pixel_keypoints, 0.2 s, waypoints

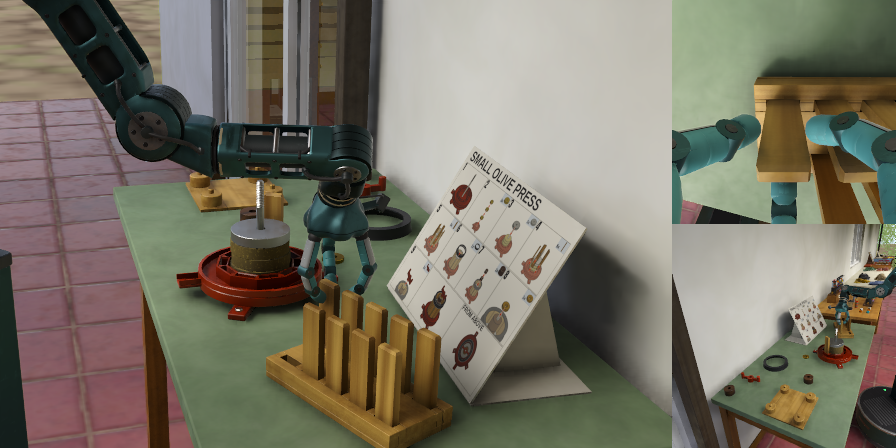R -3 98 1448, -3 94 34, 18 34 -92, 35, tips 0 -27 153, 22 13 153, -22 13 152. Base. Camera 723, 3 -94 -35

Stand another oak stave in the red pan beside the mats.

R499483500495587495499603505t500510500i492495500m507496501 B500500500
